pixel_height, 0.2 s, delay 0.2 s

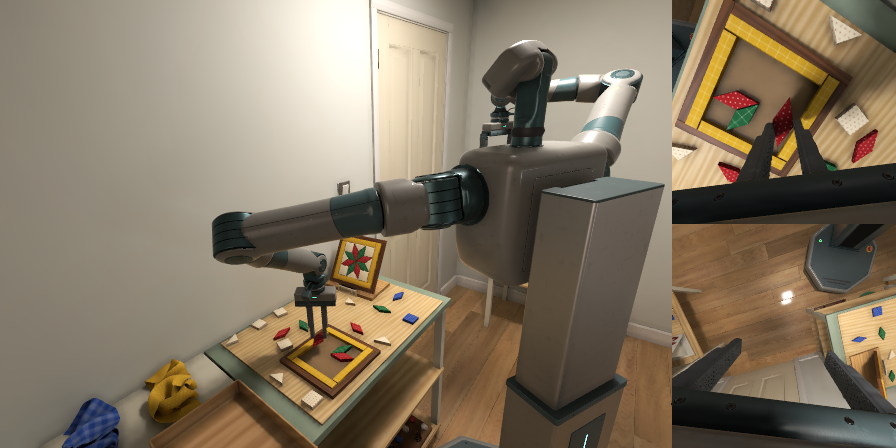R 630 231 1313, 0 100 0, -92 0 -39, 128. L -99 685 906, -1 100 0, -100 -1 6, 30. Base. Camera 763, -2 32 95, 100 6 0

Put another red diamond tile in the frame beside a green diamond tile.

R495164532500500500500 L333336055500487500471 B500500500
